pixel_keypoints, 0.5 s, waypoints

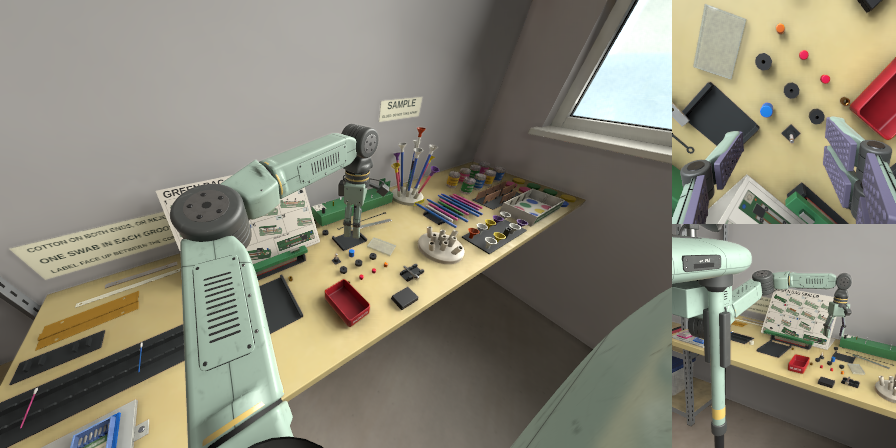R 55 2 675, 0 81 58, -24 57 -79, 69. Base. Camera 558, 0 -80 -59

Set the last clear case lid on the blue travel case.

R547451621546488601538509621 B500500500
